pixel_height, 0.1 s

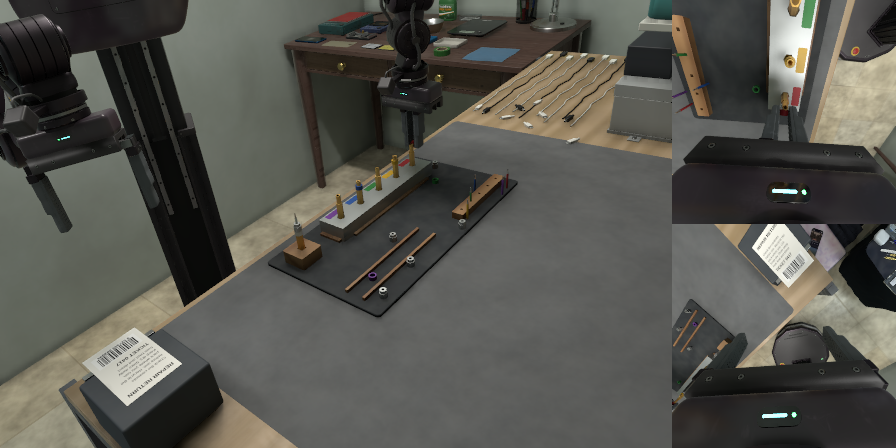R -346 319 594, 11 99 -13, -98 9 -16, 110. L 100 454 989, 0 100 1, -76 -1 66, 12. Base. Camera 539, -7 54 84, 99 13 0

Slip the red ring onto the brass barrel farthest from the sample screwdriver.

R105209221500500500500 L412139087500500500488 B500500500
